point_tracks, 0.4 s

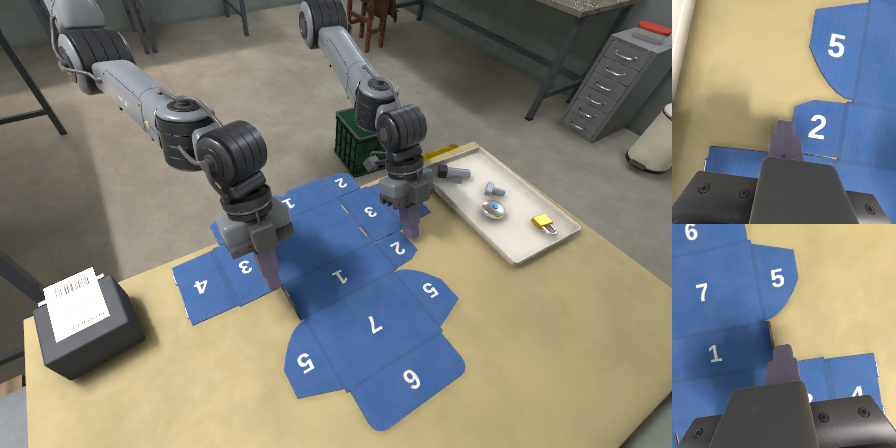R -102 87 552, 16 86 49, -85 36 -37, 0. L 151 13 704, 18 87 47, -86 37 -36, 0. Base. Camera 555, 4 -65 -76
0: (250.3, 211.7, 0.494)
1: (276.8, 275.1, 0.556)
2: (265.2, 280.5, 0.549)
10: (404.6, 174.4, 0.648)
11: (405.9, 231.4, 0.701)
12: (413.7, 227.7, 0.708)
base: (0.000, 0.000, 0.000)

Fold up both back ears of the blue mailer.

0: (279.1, 207.9, 0.522)
1: (301.6, 268.7, 0.584)
2: (290.8, 273.7, 0.577)
10: (404.9, 175.1, 0.650)
11: (406.2, 232.0, 0.702)
12: (414.0, 228.2, 0.710)
